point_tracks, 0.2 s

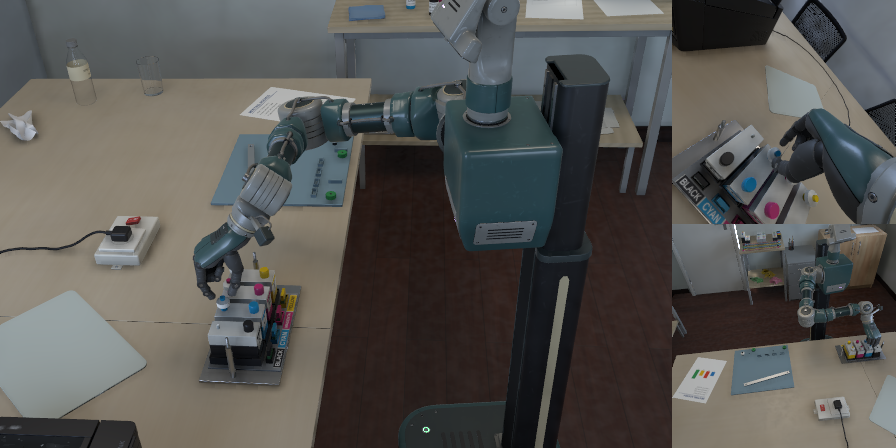R -213 125 1398, 4 82 57, -98 15 -15, 11, tips 15 29 124, 15 65 126, 7 43 74, -10 40 66, -21 39 60. Base. Camera 1768, -5 -82 -57
0: (211.6, 238.0, 1.330)
1: (228.6, 289.2, 1.400)
2: (212.1, 291.9, 1.395)
3: (0.015, 0.029, 0.124)
4: (0.015, 0.065, 0.126)
5: (0.007, 0.043, 0.074)
6: (-0.010, 0.040, 0.066)
7: (-0.021, 0.039, 0.060)
base: (0.000, 0.000, 0.000)

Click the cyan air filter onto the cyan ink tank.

0: (211.7, 240.8, 1.335)
1: (227.2, 291.6, 1.405)
2: (214.4, 293.8, 1.402)
3: (0.015, 0.034, 0.124)
4: (0.016, 0.059, 0.126)
5: (0.006, 0.043, 0.075)
6: (-0.010, 0.040, 0.067)
